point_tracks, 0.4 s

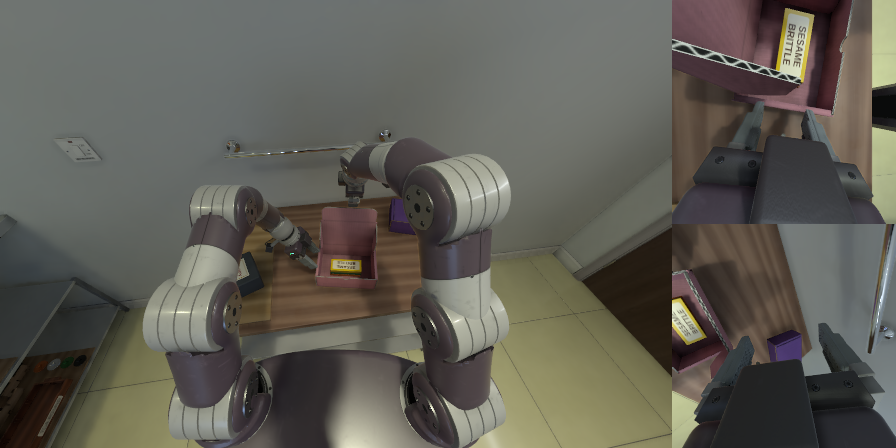R 55 -112 721, 3 12 99, 5 -99 11, 94. L -78 119 805, 50 60 63, -6 74 -67, 55. Base. Head 0 48. Camera 756, 0 -67 -75
0: (354.5, 175.2, 0.602)
1: (351.8, 205.2, 0.714)
2: (353.2, 170.1, 0.727)
10: (291.7, 237.8, 0.730)
11: (311.4, 266.1, 0.780)
12: (314.1, 248.0, 0.830)
base: (0.000, 0.000, 0.000)
head: (0.001, 0.839)

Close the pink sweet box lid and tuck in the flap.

0: (341.7, 193.8, 0.569)
1: (340.6, 225.7, 0.674)
2: (342.4, 189.2, 0.698)
10: (292.4, 239.7, 0.735)
11: (311.8, 267.6, 0.786)
12: (314.4, 249.5, 0.836)
